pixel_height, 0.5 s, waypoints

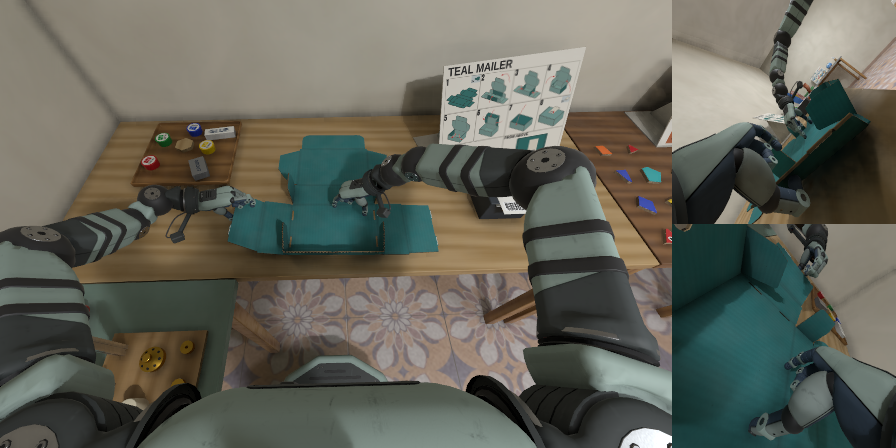R 40 631 444, 1 100 1, -95 1 31, 50, tips 13 -3 104, 13 84 104, 6 36 62, -8 34 55. L -228 586 404, 58 81 13, -79 59 -18, 25, tips 14 -14 90, 13 -68 92, 6 -37 62, -8 -34 55. Base. Head -1 58. Camera 643, 0 85 53, 100 0 0

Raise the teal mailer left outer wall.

R350212000500500501486t498507499i501486502m500500500r500500499 L256206080499500504499t499500500i500499500m500500500r500500500 B500500500 E500500
